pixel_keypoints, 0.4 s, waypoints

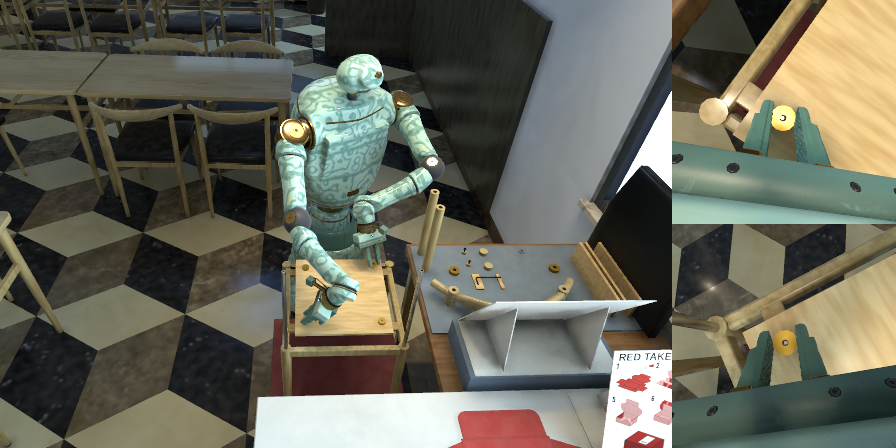R -96 301 1523, -59 53 61, 21 -63 75, 25. L 139 142 1732, 19 96 22, -89 26 -37, 23. Base. Camera 1976, 5 -76 -65

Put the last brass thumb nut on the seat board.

R491617505469643510470636498 L531512504533559506539557501 B500500500
